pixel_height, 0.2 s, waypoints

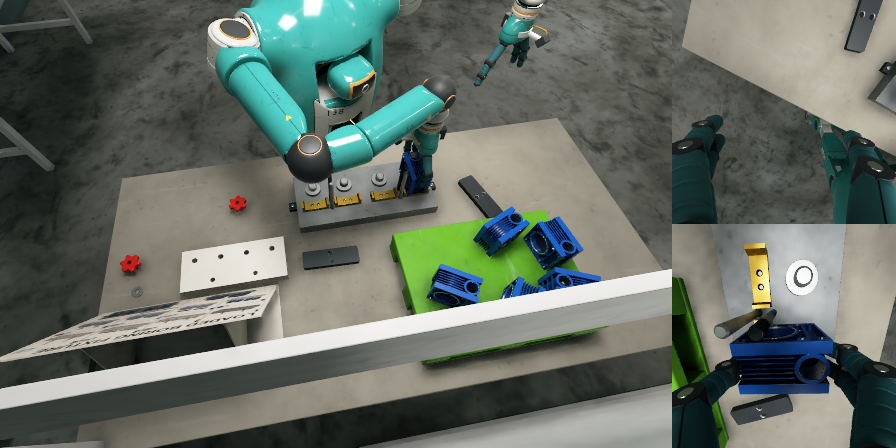R 204 716 586, 0 100 0, -18 0 98, 78, tips 0 -49 145, 12 46 147, -12 46 146. L 430 601 823, 0 100 0, -83 1 -56, 126, tips 0 75 145, 12 -74 147, -12 -74 147. Base. Camera 822, -1 87 50, 100 1 0

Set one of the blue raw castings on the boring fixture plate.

R415166104500500500485t500539492i500469495m500468495 L498069221500501500500 B500500500
